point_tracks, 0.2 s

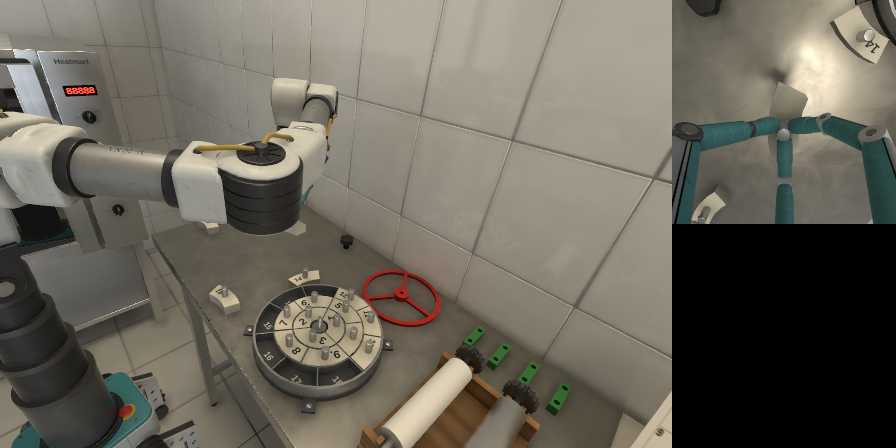R -119 -21 842, -7 85 52, -76 29 -58, 9, tips 0 -11 199, 9 6 199, -9 6 199. Base. Camera 543, 7 -86 -51
0: (289.4, 171.9, 0.780)
1: (294.1, 213.4, 0.850)
2: (284.7, 216.4, 0.833)
3: (0.000, -0.011, 0.199)
4: (0.009, 0.006, 0.199)
5: (-0.009, 0.006, 0.199)
base: (0.000, 0.000, 0.000)

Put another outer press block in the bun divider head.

0: (301.9, 185.3, 0.717)
1: (304.0, 229.4, 0.785)
2: (298.2, 232.5, 0.771)
3: (0.000, -0.002, 0.196)
4: (-0.004, -0.001, 0.194)
5: (0.004, -0.002, 0.194)
